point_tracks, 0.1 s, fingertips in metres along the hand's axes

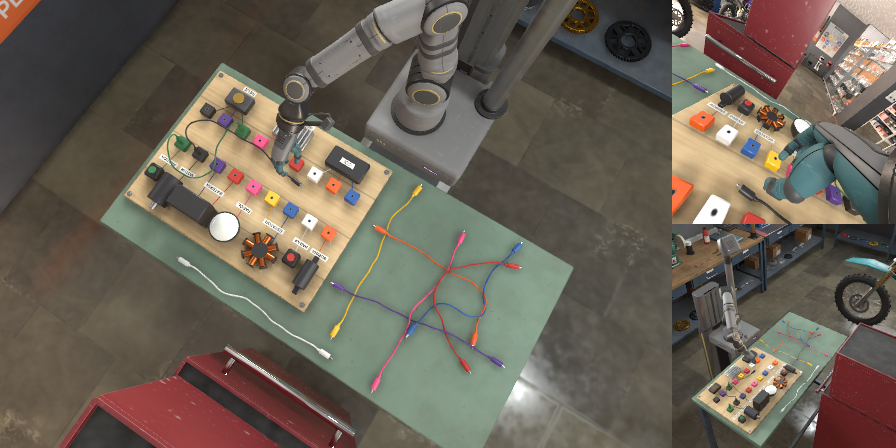R -109 -138 1111, 15 37 92, -67 72 -18, 16, tips 12 19 104, 13 60 105, 5 37 62. Base. Camera 1159, 0 -24 -97
0: (277.0, 139.3, 1.001)
1: (295.3, 160.8, 1.114)
2: (285.0, 171.2, 1.108)
3 thumb: (0.012, 0.019, 0.104)
4 index: (0.013, 0.060, 0.105)
5 middle: (0.005, 0.037, 0.062)
base: (0.000, 0.000, 0.000)

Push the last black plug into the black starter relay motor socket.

0: (277.4, 140.4, 1.007)
1: (295.6, 161.5, 1.120)
2: (285.3, 172.1, 1.113)
5 middle: (0.005, 0.037, 0.061)
